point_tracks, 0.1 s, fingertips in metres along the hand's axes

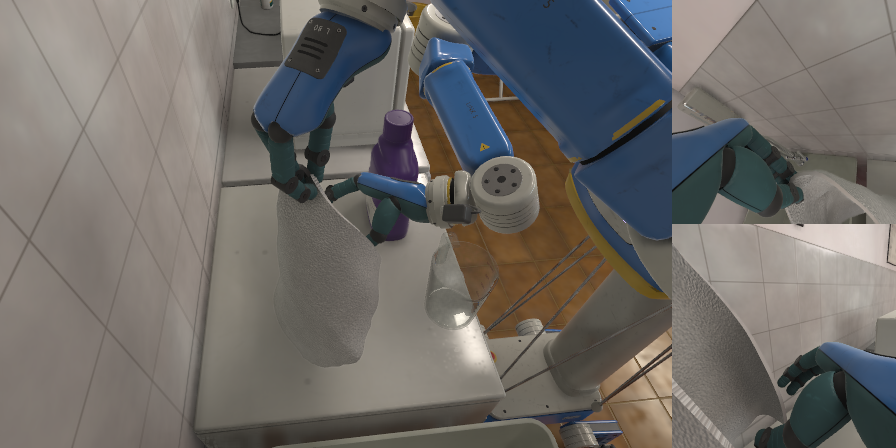R -3 16 570, -70 66 27, -54 -74 40, 54, tips 15 13 125, 21 81 126, 4 82 125. L -29 -40 379, 0 66 75, 59 -61 54, 1, tips 15 -33 125, 21 -48 125, 6 -50 125. Base. Camera 763, 0 -66 -75
0: (398.8, 173.8, 0.538)
1: (348.2, 255.7, 0.555)
2: (318.7, 214.6, 0.584)
3 thumb: (0.015, 0.013, 0.125)
4 index: (0.021, 0.081, 0.126)
5 middle: (0.004, 0.082, 0.125)
10: (292.6, 50.4, 0.289)
11: (310.2, 172.9, 0.385)
12: (295.7, 185.6, 0.374)
13 thumb: (0.015, -0.033, 0.125)
14 index: (0.021, -0.048, 0.125)
15 middle: (0.006, -0.050, 0.125)
base: (0.000, 0.000, 0.000)

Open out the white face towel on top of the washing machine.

0: (392.6, 180.4, 0.541)
1: (342.6, 261.8, 0.558)
2: (313.3, 220.7, 0.587)
3 thumb: (0.015, 0.012, 0.125)
4 index: (0.021, 0.082, 0.126)
10: (293.6, 50.0, 0.289)
11: (310.6, 173.1, 0.384)
12: (296.8, 185.3, 0.373)
13 thumb: (0.019, -0.068, 0.109)
14 index: (0.018, -0.026, 0.113)
15 middle: (0.005, -0.038, 0.119)
